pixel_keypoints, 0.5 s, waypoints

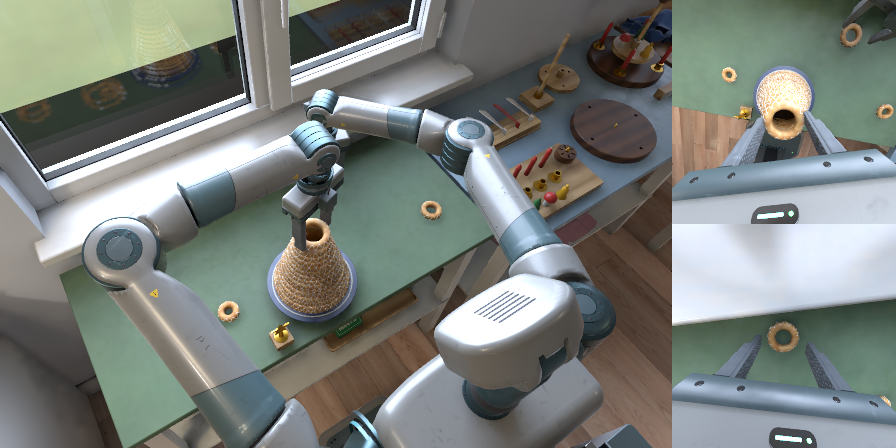R -39 -126 1371, -4 55 83, 96 -22 19, 82. L -48 16 1040, -5 55 83, 61 -64 46, 73. Base. Camera 1131, 4 -55 -83

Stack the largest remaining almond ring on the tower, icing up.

R486387500 L476460501489491500463531503 B500500500
